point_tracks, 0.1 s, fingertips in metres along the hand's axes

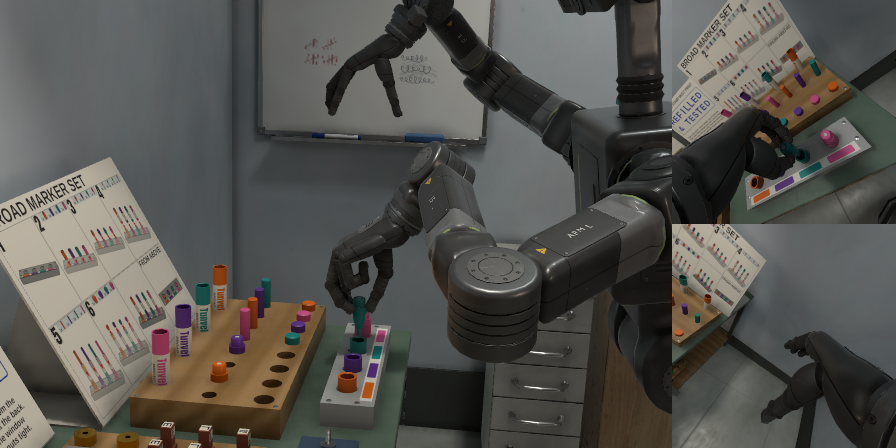R 52 -206 1591, -2 97 24, -100 -4 7, 96, tips 15 -12 123, 21 106 124, 4 106 125, -13 107 122, -28 104 102. L 34 113 1261, -3 97 25, 99 6 -13, 14, tips 15 -32 124, 25 -62 125, 6 -60 125, -10 -42 56, -22 -42 51. Base. Camera 481, 3 -97 -24
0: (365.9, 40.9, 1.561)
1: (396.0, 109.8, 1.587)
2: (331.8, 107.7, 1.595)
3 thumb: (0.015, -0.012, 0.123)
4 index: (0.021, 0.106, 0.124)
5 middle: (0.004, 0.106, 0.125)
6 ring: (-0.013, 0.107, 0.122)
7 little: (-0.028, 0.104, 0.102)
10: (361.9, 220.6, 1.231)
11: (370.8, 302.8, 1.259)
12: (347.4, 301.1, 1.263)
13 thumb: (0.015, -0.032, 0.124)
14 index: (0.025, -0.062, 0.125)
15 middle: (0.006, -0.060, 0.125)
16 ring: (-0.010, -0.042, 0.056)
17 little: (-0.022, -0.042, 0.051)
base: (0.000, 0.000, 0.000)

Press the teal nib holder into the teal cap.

0: (366.0, 41.0, 1.562)
1: (396.0, 109.8, 1.587)
2: (331.8, 107.7, 1.595)
10: (361.7, 220.8, 1.231)
11: (365.9, 302.6, 1.260)
12: (352.0, 301.6, 1.262)
13 thumb: (0.018, -0.059, 0.113)
14 index: (0.021, -0.048, 0.120)
15 middle: (0.006, -0.047, 0.119)
16 ring: (-0.010, -0.042, 0.057)
17 little: (-0.021, -0.041, 0.052)
